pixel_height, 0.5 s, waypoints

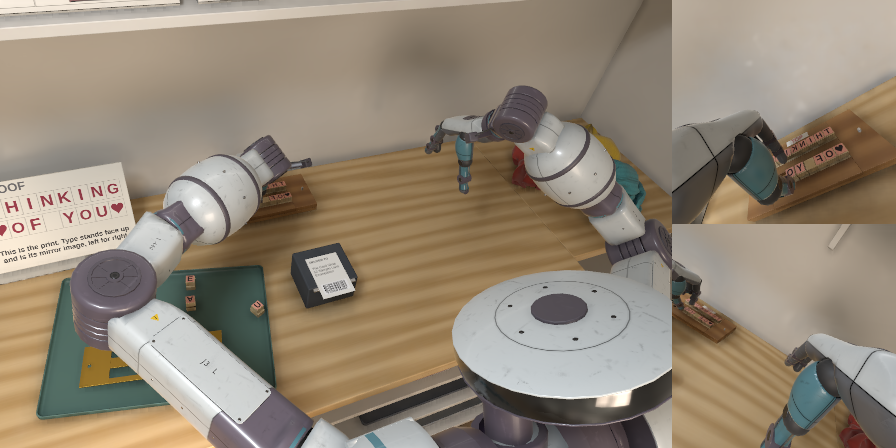R 356 772 950, 0 100 0, -39 0 92, 119, tips 21 -14 152, 30 130 154, 6 130 155. L -100 946 978, -2 100 4, 48 4 -88, 12, tips 22 -36 153, 23 -81 155, 9 -55 80. Base. Camera 1018, 9 72 69, 99 -12 0

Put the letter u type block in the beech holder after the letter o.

R447165245i500500500m500500500 L255245094498469498504t499503500i499498500m499500512 B500500500
